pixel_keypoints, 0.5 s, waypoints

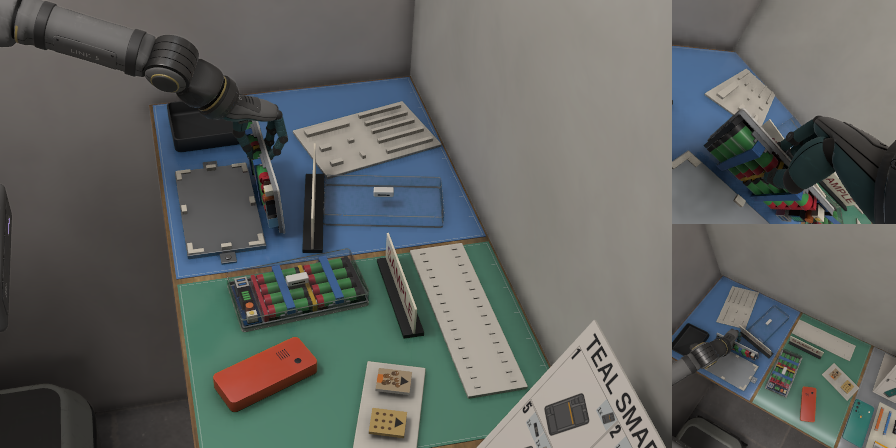R -108 -113 1567, 9 73 67, 97 -21 10, 13, tips 13 19 105, 21 44 106, 3 45 105. Base. Camera 1043, 1 -75 -66

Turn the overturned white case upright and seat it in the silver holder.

R420273493421375493434372493t503527491i495484492m501489494 B500500500
